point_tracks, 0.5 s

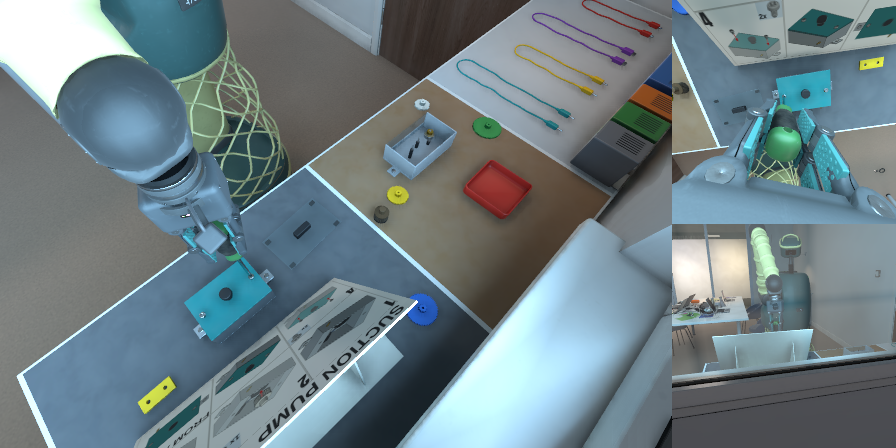R -161 20 471, 2 46 89, -96 27 -11, 31. Camera 645, -1 -46 -89
0: (185.2, 190.8, 0.365)
1: (238.7, 232.5, 0.474)
2: (202.9, 242.3, 0.468)

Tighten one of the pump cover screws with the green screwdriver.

0: (188.8, 190.1, 0.370)
1: (230.9, 245.7, 0.469)
2: (212.9, 227.6, 0.482)
